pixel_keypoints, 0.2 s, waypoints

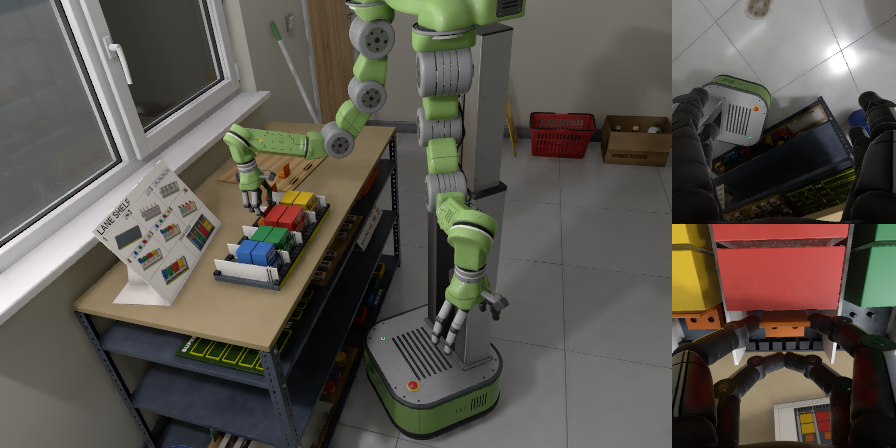R -247 -50 1644, 19 83 53, -32 56 -76, 39, tips 18 -27 146, 18 28 146, -18 5 139, -18 -5 139. L 282 223 1073, 10 82 56, -81 40 -44, 126, tips 18 74 147, 18 -74 147, -18 -74 147, -18 74 147. Base. Camera 957, -10 -82 -56

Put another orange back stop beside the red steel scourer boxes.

R415431503428473499422483506t500533486i500454477m500482490r500518490 L631590500604677500651628500 B500500500
